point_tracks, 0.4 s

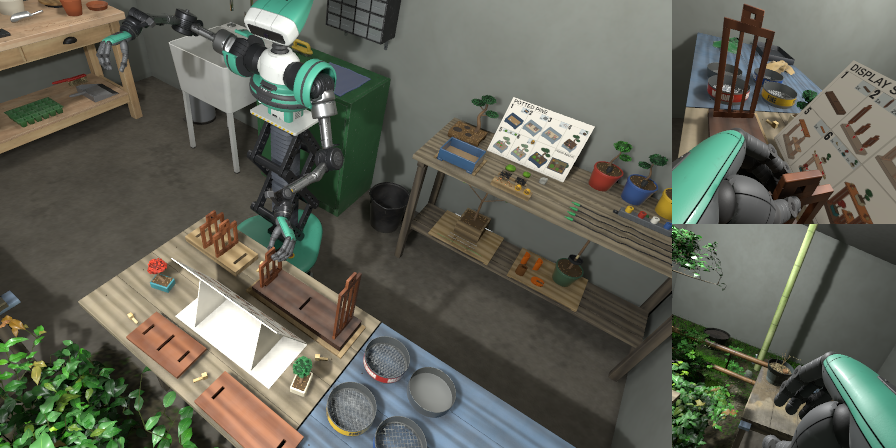R -805 -573 1578, -10 97 22, -56 13 -82, 29, tips 15 25 124, 21 69 125, 4 69 126, -12 70 122, -28 71 110. L -222 105 1495, -53 84 -9, -78 -45 43, 4, tips 16 -40 125, 21 -59 123, 4 -59 126, -12 -69 122, -28 -72 109. Base. Camera 2112, 9 -72 -69
0: (114.1, 31.1, 1.552)
1: (121.1, 67.4, 1.598)
2: (108.0, 65.1, 1.558)
3: (0.015, 0.025, 0.124)
4: (0.021, 0.069, 0.125)
5: (0.004, 0.069, 0.126)
6: (-0.012, 0.070, 0.122)
7: (-0.028, 0.071, 0.110)
10: (289.6, 224.1, 1.506)
11: (268.3, 251.6, 1.500)
12: (273.4, 254.9, 1.490)
13: (0.016, -0.040, 0.125)
14: (0.021, -0.059, 0.123)
15: (0.004, -0.059, 0.126)
16: (-0.012, -0.069, 0.122)
17: (-0.028, -0.072, 0.109)
base: (0.000, 0.000, 0.000)

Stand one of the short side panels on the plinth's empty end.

0: (114.1, 31.1, 1.552)
1: (121.1, 67.3, 1.598)
2: (108.0, 65.1, 1.558)
4: (0.021, 0.070, 0.125)
5: (0.004, 0.070, 0.126)
10: (289.5, 226.4, 1.515)
11: (268.8, 254.1, 1.508)
12: (273.0, 256.8, 1.499)
13: (0.017, -0.064, 0.115)
14: (0.021, -0.048, 0.118)
15: (0.005, -0.049, 0.122)
